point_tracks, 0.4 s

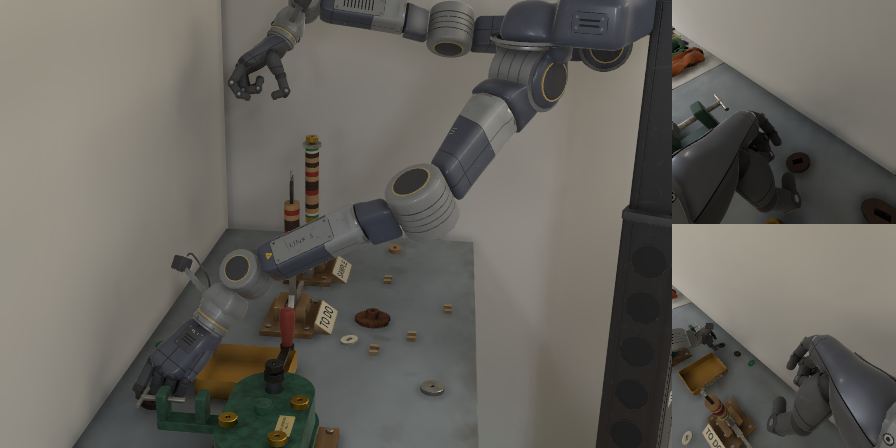R -143 -234 1767, 13 98 -15, -96 9 -25, 24, tips 16 20 107, 17 74 107, 7 44 74, -10 40 66, -21 39 59. L -284 267 1462, -35 79 50, 51 -29 81, 25, tips 16 -19 106, 16 -74 108, 7 -44 74, -10 -40 66, -21 -39 59. Base. Camera 782, 1 -94 -34
0: (253.5, 41.7, 1.785)
1: (272.0, 100.5, 1.773)
2: (249.3, 101.7, 1.761)
3: (0.016, 0.020, 0.107)
4: (0.017, 0.074, 0.107)
5: (0.007, 0.044, 0.074)
6: (-0.010, 0.040, 0.066)
7: (-0.021, 0.039, 0.059)
10: (176.7, 336.2, 1.402)
11: (165.8, 384.9, 1.480)
12: (147.0, 397.2, 1.444)
13: (0.016, -0.019, 0.106)
14: (0.016, -0.074, 0.108)
15: (0.007, -0.044, 0.074)
16: (-0.010, -0.040, 0.066)
17: (-0.021, -0.039, 0.059)
base: (0.000, 0.000, 0.000)

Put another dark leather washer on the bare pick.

0: (253.5, 41.8, 1.785)
1: (271.8, 100.5, 1.772)
2: (249.3, 101.7, 1.761)
5: (0.007, 0.043, 0.073)
7: (-0.022, 0.039, 0.059)
10: (173.5, 342.6, 1.411)
11: (161.5, 390.3, 1.490)
12: (143.4, 403.1, 1.453)
14: (0.016, -0.075, 0.108)
16: (-0.010, -0.041, 0.065)
